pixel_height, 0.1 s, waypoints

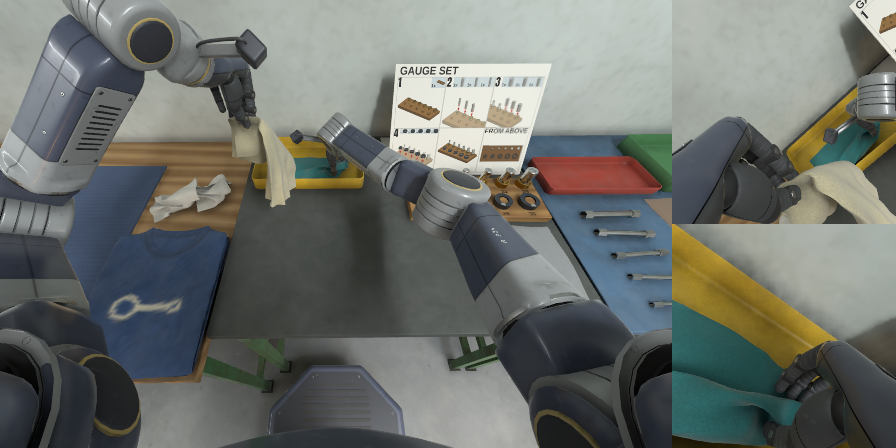R -3 562 619, -1 100 1, 10 -1 99, 31, tips 15 24 125, 21 70 125, 3 70 125, -13 70 122, -28 73 109. L -162 270 432, 0 99 15, -14 15 -98, 0, tips 16 -36 125, 22 -50 126, 3 -51 125, -13 -47 122, -28 -49 109. Base. Head 0 54. Camera 581, 0 81 58, 100 0 0

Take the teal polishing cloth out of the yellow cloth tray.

R334166016500500500509t500493499i501506500m500505499r500504500l500504500 L247115311501500500500t501480493i498512495m501505498r500500500l500499500 B500500500 E498499
